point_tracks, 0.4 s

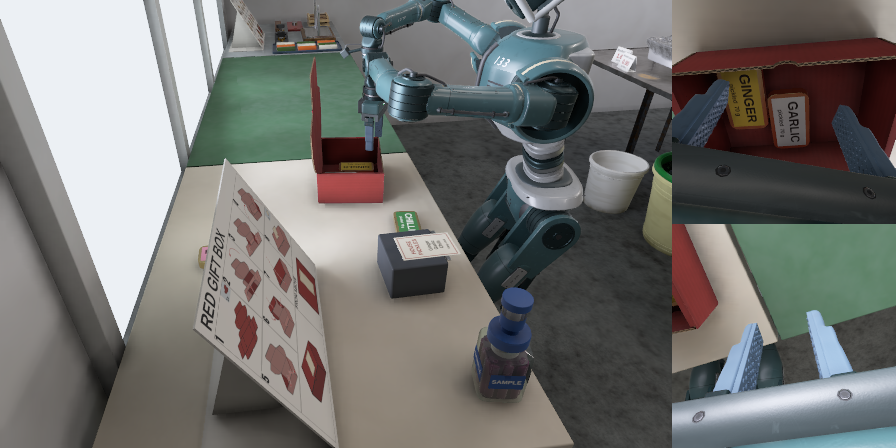R 114 -415 1528, 2 84 55, 1 -55 84, 40. L 109 -242 1348, 1 84 55, -32 52 -79, 91. Base. Camera 678, -2 -84 -55
0: (371.0, 56.6, 1.462)
1: (370.8, 97.8, 1.503)
2: (369.7, 91.9, 1.553)
10: (374.4, 96.9, 1.282)
11: (367.9, 145.8, 1.304)
12: (377.9, 131.0, 1.392)
base: (0.000, 0.000, 0.000)

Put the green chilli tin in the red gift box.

0: (371.0, 56.6, 1.462)
1: (370.8, 97.8, 1.503)
2: (369.7, 92.0, 1.553)
10: (385.4, 104.2, 1.232)
11: (372.7, 153.8, 1.261)
12: (393.7, 140.1, 1.335)
